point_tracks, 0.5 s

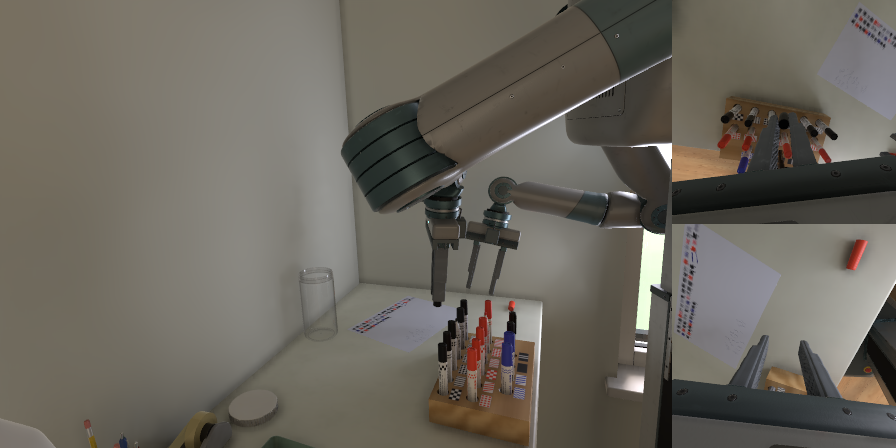R 385 166 1087, -18 98 12, 91 21 -36, 46. L 209 140 835, 3 95 31, 11 -31 94, 16. Base. Camera 530, -8 -98 -21
0: (489.8, 241.7, 1.073)
1: (466.8, 282.1, 1.099)
2: (492.5, 288.8, 1.075)
10: (439.6, 236.0, 0.798)
11: (435.8, 287.2, 0.852)
12: (438.0, 295.4, 0.818)
base: (0.000, 0.000, 0.000)

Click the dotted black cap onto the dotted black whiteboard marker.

0: (507.7, 254.4, 1.122)
1: (495.7, 290.5, 1.181)
2: (520.7, 293.3, 1.149)
10: (453.1, 240.5, 0.828)
11: (453.0, 294.2, 0.863)
12: (455.6, 297.8, 0.843)
